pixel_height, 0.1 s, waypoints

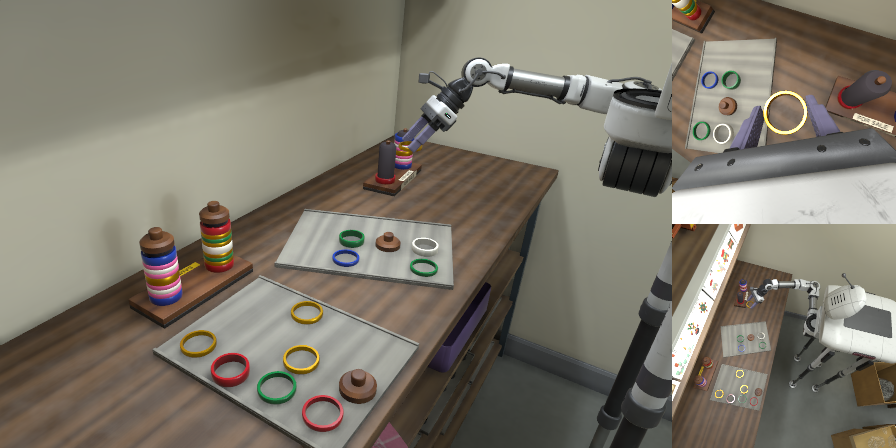R 199 396 1188, -64 77 -6, -8 2 100, 59. Base. Camera 588, 1 47 88, 100 -3 0

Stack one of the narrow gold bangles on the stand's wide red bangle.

R402133198500502500494 B500500500
